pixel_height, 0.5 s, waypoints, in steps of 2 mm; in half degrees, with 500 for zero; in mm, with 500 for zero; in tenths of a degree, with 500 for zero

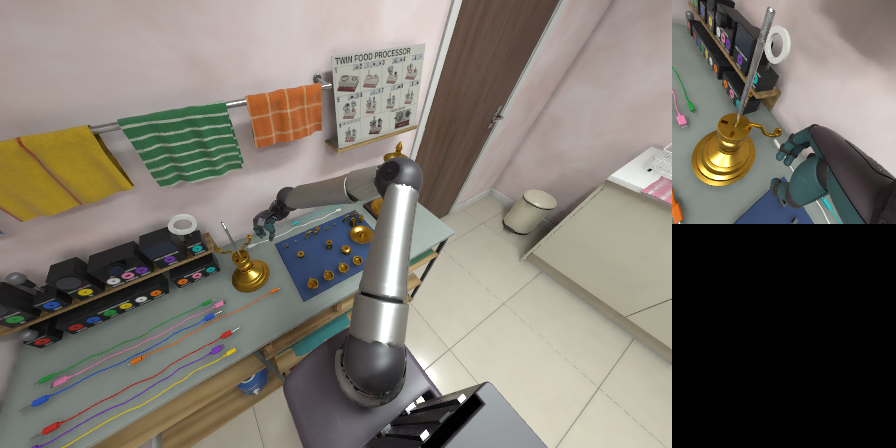R -265 662 543, -7 99 -12, -87 0 49, 25, tips 15 27 124, 24 66 125, 6 67 126, -10 40 66, -22 40 59. Base. Camera 1655, 0 74 68, 100 0 0

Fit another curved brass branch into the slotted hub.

R307225450497572503501t500500500i500500500m500501500r500500500l500500500 B500500500
